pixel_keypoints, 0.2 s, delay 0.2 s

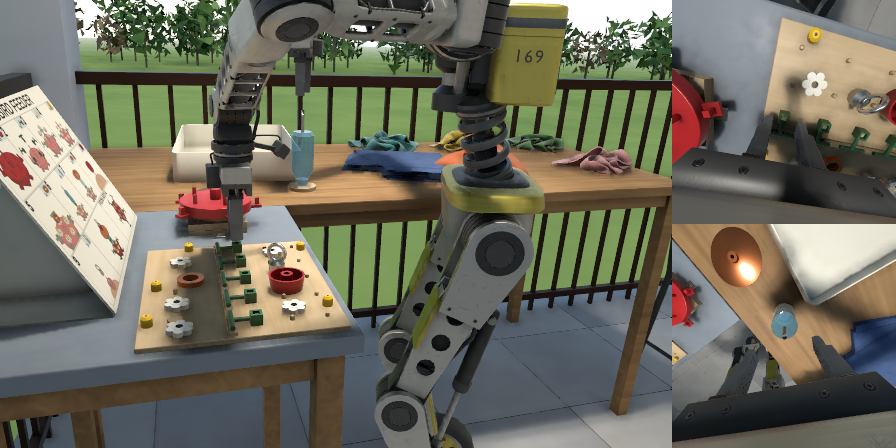R -79 -322 1296, -3 95 32, 10 -32 94, 76. L -172 9 928, -3 95 32, 27 32 -91, 32. Base. Camera 1163, 3 -95 -32

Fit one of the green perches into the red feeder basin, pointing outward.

R467219500463300500469295500 L397415504 B500500500
